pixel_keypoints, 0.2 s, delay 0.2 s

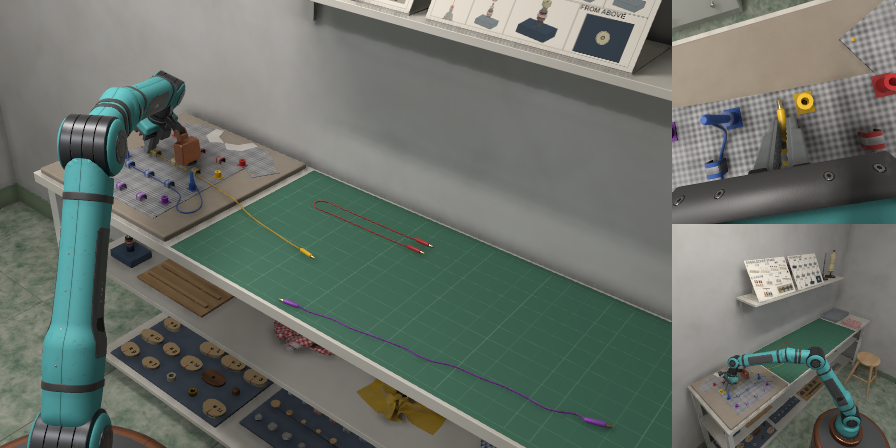R -532 -219 2237, -36 61 70, 63 -39 67, 9. Base. Camera 1054, 4 -85 -53

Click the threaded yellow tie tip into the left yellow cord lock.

R313308503312368497317364495 B500500500
